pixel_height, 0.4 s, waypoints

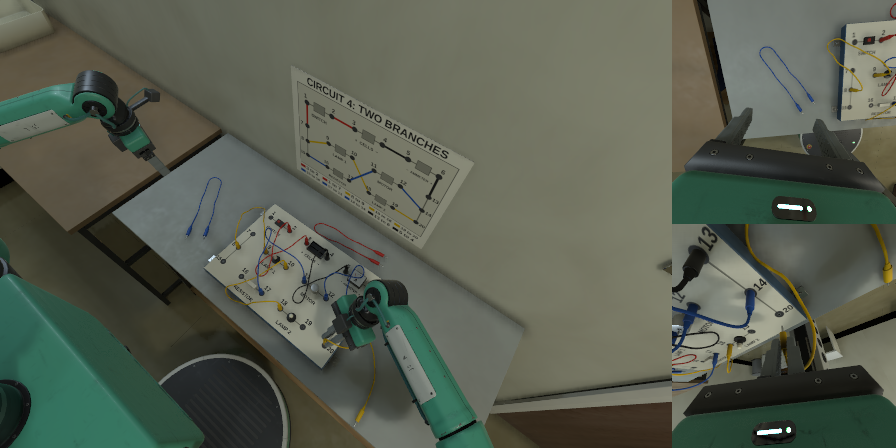R 33 803 177, -53 82 -23, 39 -1 -92, 10. L -430 643 588, 14 98 11, 61 0 -79, 90. Base. Camera 898, 5 84 53, 100 -6 0

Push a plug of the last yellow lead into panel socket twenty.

R328338095500500500491 L155158255500501499500 B500500500
